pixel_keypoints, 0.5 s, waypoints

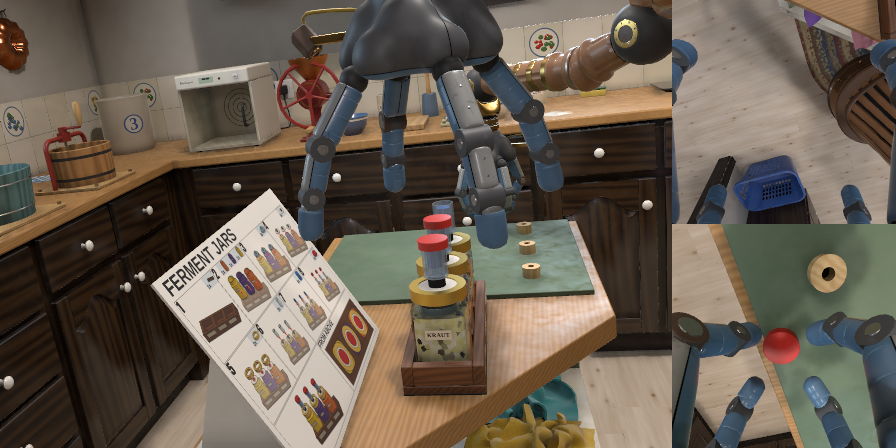R 362 -38 1587, 14 96 24, -95 20 -25, 65, tips 0 -42 179, 42 0 179, 1 43 179, -43 0 179. L 85 -24 593, 14 95 26, -23 -23 95, 195, tips 0 110 179, 110 0 179, 0 -110 179, -110 0 179. Base. Camera 491, -14 -95 -26

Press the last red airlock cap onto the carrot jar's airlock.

R650402501671471503637483502t500499500i501500500m500500500r500500500 L582247498558428499653501498 B500500500
